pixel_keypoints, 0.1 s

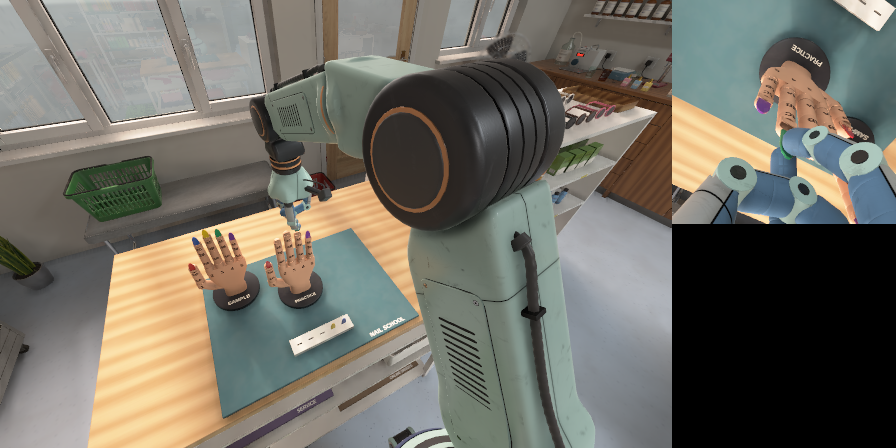R -92 -5 633, 3 72 69, -89 33 -30, 12, tips 0 26 99, 7 4 147, -7 4 147. Base. Camera 712, 0 -73 -68

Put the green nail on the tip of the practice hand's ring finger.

R454436507465496504457500509t500500500i495499498m505500498
